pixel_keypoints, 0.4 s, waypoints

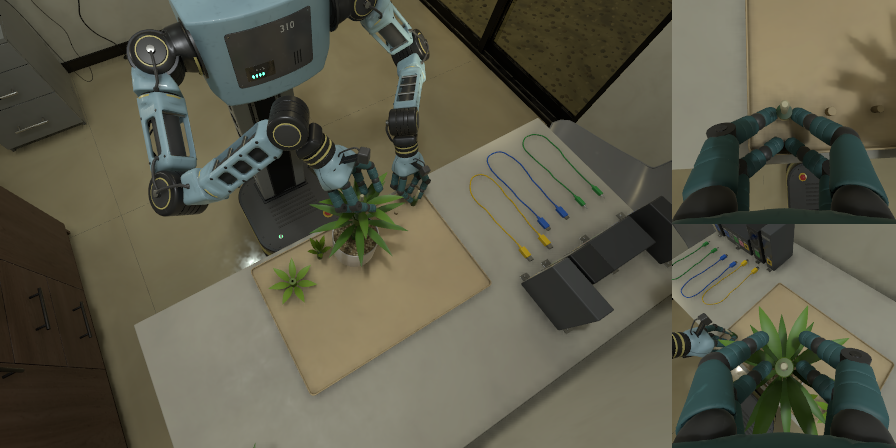R 62 -52 702, 63 51 59, -32 86 -40, 30, tips 19 -23 131, 19 23 131, -19 22 130, -19 -22 130. L 215 -86 1007, 21 77 61, -90 40 -19, 12, tips 18 14 130, 19 -14 130, -19 -8 129, -19 9 128. Base. Camera 908, 1 -42 -91

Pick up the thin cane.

R466398462513437469504473464t500500500i500500500m500502501r500500500 L570399500571456501576452499t500468478i500546462m500540466r500462468 B500500500
